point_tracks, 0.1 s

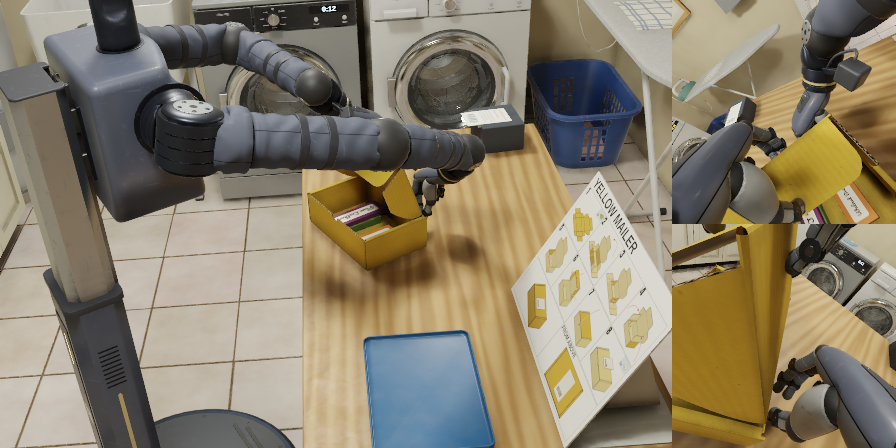R 187 -24 1895, -13 87 48, -35 -49 80, 15, tips 15 32 125, 24 62 125, 6 62 126, -10 40 66, -22 39 60. L 77 -137 1827, 11 82 56, -88 34 -32, 50, tips 15 -15 124, 24 -80 126, 6 -79 126, -10 -40 66, -22 -39 59. Base. Camera 1084, -7 -84 -55
0: (429.9, 162.7, 1.838)
1: (423.6, 216.0, 1.881)
2: (416.7, 208.3, 1.909)
3: (0.015, 0.032, 0.125)
4: (0.024, 0.062, 0.125)
5: (0.006, 0.062, 0.126)
6: (-0.010, 0.040, 0.066)
7: (-0.022, 0.039, 0.060)
10: (366.4, 107.6, 1.760)
11: (357.0, 163.6, 1.816)
12: (385.8, 153.3, 1.838)
13: (0.015, -0.015, 0.124)
14: (0.024, -0.080, 0.126)
15: (0.006, -0.079, 0.126)
16: (-0.010, -0.040, 0.066)
17: (-0.022, -0.039, 0.059)
base: (0.000, 0.000, 0.000)

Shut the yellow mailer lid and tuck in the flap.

3: (0.015, 0.031, 0.125)
7: (-0.021, 0.039, 0.060)
10: (355.3, 118.6, 1.760)
11: (350.6, 173.8, 1.820)
12: (379.0, 161.1, 1.839)
13: (0.015, -0.014, 0.124)
14: (0.024, -0.079, 0.125)
17: (-0.021, -0.039, 0.059)
